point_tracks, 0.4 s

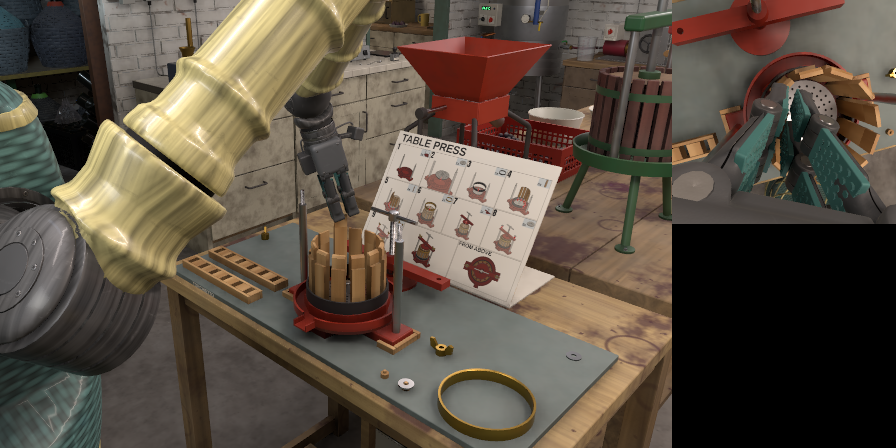R 14 -30 1186, 28 85 44, 26 38 -89, 6. Base. Camera 652, 0 -92 -39
0: (323.8, 150.1, 1.133)
1: (340.3, 204.8, 1.198)
2: (344.0, 209.7, 1.175)
base: (0.000, 0.000, 0.000)

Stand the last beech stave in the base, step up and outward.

0: (323.0, 150.4, 1.138)
1: (339.8, 205.4, 1.200)
2: (342.7, 209.2, 1.183)
